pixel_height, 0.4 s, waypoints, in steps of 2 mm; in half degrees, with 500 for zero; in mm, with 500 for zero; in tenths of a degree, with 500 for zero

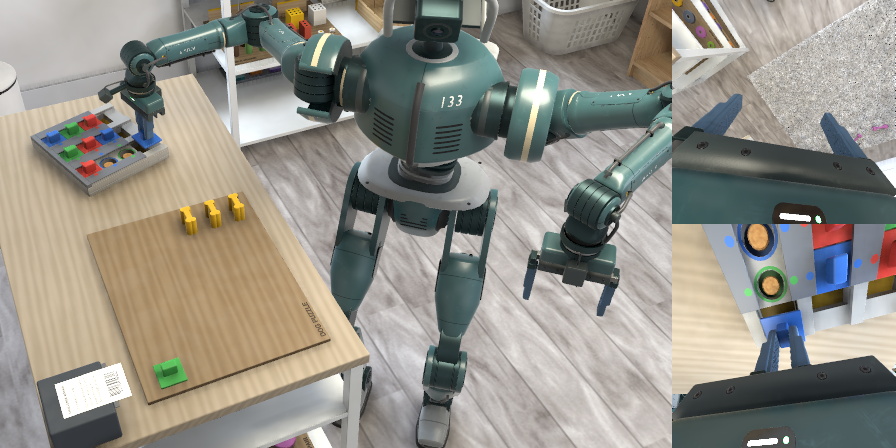R -429 1176 1605, -6 100 6, -70 -8 71, 15. L 400 1006 925, 0 100 0, 96 0 -29, 110. Base. Camera 2092, 1 67 74, 100 -2 0

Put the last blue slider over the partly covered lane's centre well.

R145135452495500497494 L563298543 B500500500
